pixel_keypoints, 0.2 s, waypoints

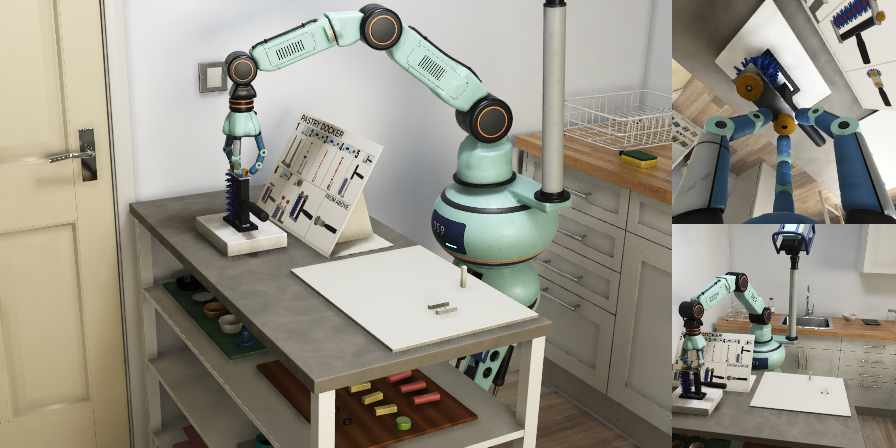R -230 -135 2367, -1 94 33, 75 23 -62, 32, tips 0 -24 147, 20 12 147, -21 12 147. Base. Camera 1717, 1 -94 -33

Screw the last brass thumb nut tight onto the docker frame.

R406346500398416495415418505t500500500i500500500m500500500
